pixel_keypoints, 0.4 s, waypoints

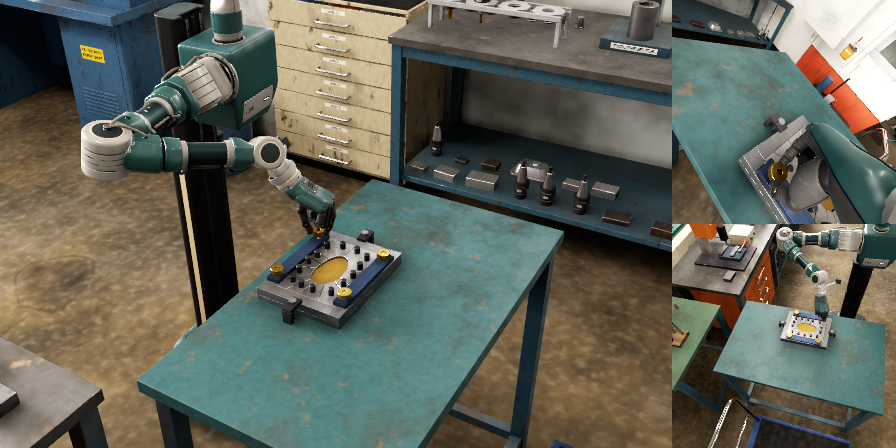R -39 12 1724, 3 85 53, 99 6 -14, 11, tips 16 28 124, 15 64 126, 7 45 63, -10 43 56, -22 42 51. Base. Camera 993, -3 -85 -53

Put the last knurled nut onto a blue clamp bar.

R479438500477506501485508499t500517495i503481493m500500500r500499500l501499501 B501500500
